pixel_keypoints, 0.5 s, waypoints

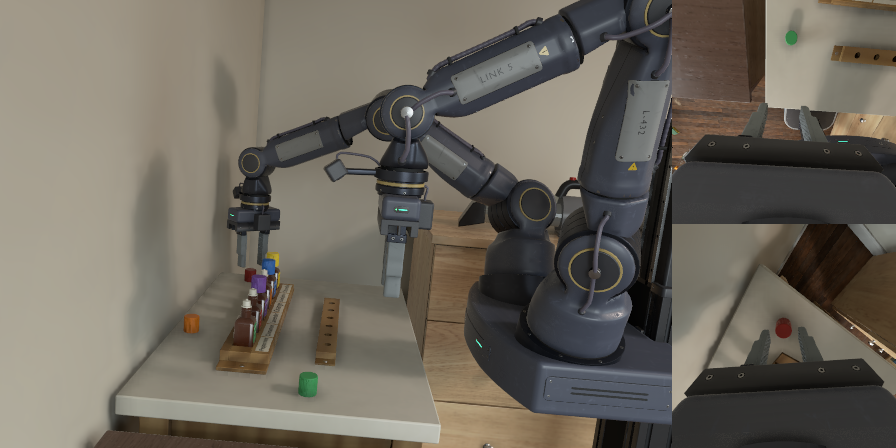R -192 83 1393, -8 98 17, 78 -4 62, 40. L 73 78 822, -8 98 17, 3 -17 98, 46. Base. Camera 383, 8 -98 -17

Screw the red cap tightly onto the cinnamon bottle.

R417490503 B500500500
